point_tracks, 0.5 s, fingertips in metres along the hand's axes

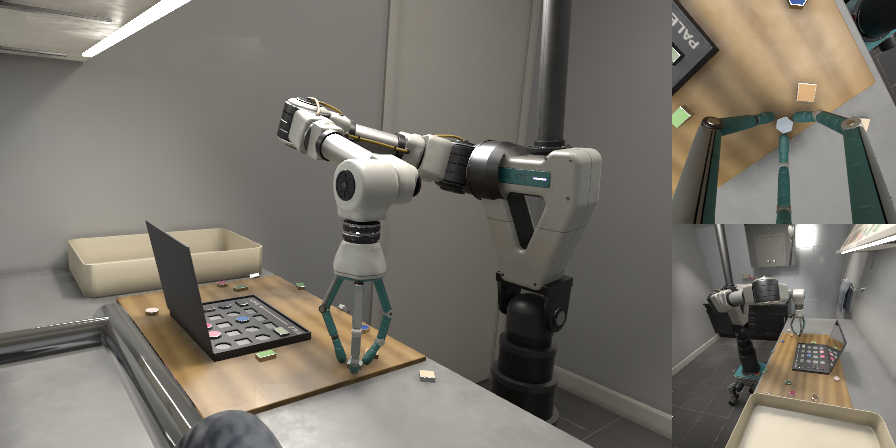R 31 224 814, -4 98 18, 84 13 -52, 32, tips 0 -22 200, 19 11 199, -20 11 199. Base. Camera 1228, 4 -98 -18
0: (357.2, 289.3, 0.792)
1: (340.4, 354.8, 0.827)
2: (367.4, 363.4, 0.800)
3 thumb: (0.000, -0.022, 0.200)
4 index: (0.019, 0.011, 0.199)
5 middle: (-0.020, 0.011, 0.199)
base: (0.000, 0.000, 0.000)

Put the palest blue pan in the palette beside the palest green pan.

0: (357.3, 290.3, 0.792)
1: (346.1, 357.5, 0.821)
2: (361.4, 362.5, 0.806)
3 thumb: (0.000, -0.015, 0.200)
4 index: (0.014, 0.008, 0.200)
5 middle: (-0.014, 0.008, 0.200)
